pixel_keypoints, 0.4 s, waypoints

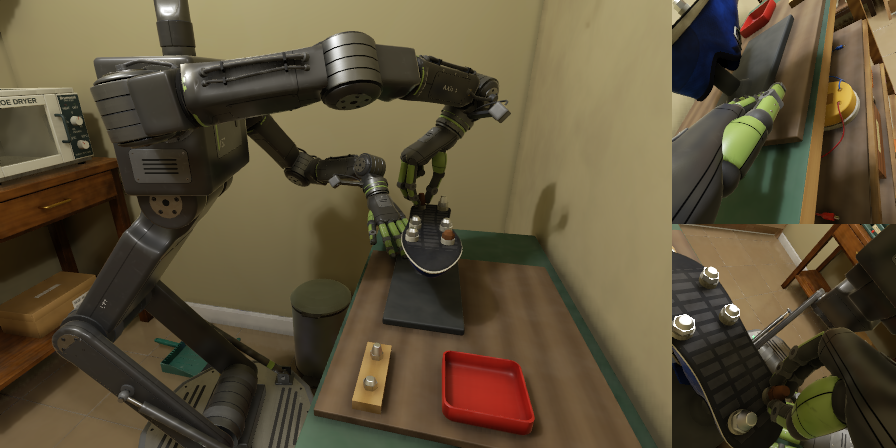R 171 -52 731, 1 92 38, -97 11 -23, 8, tips 15 35 124, 23 60 125, 6 57 124, -10 43 56, -22 42 51. L 112 66 897, 6 97 24, -26 -21 94, 29, tips 56 -104 74, 27 -141 100, 4 -154 102, -18 -145 97, -40 -123 85. Base. Camera 400, -2 -92 -38

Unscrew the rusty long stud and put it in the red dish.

R590367495593458492576458500t500497500i500503500m500502500r500500500l500500500 L544474501541541501545548519t500500500i500497497m500525520r500500500l500500500 B500500500
